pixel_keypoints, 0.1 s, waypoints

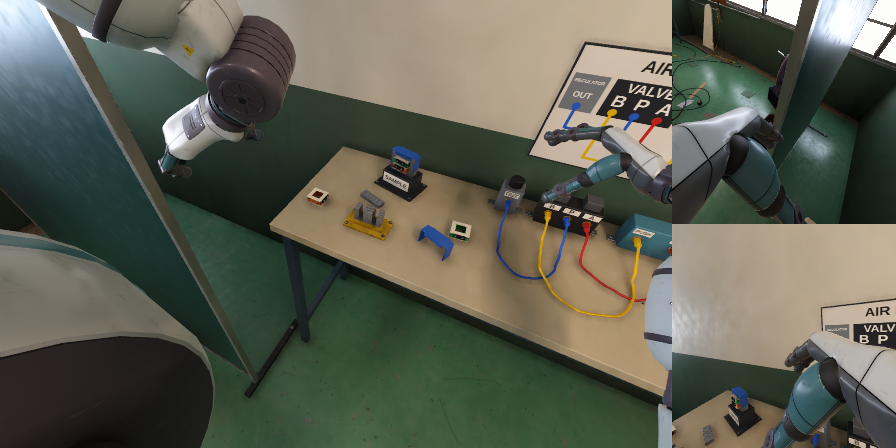R 451 -121 648, -56 11 82, 26 -92 30, 119, tips 21 -14 152, 30 130 154, 6 130 155. L -212 -136 564, -2 5 100, 93 -37 4, 119, tips 21 13 152, 30 -130 154, 6 -130 154. Base. Camera 685, 0 -70 -72

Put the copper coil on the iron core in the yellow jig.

R791385502 L354351501419366501347407501 B510484524
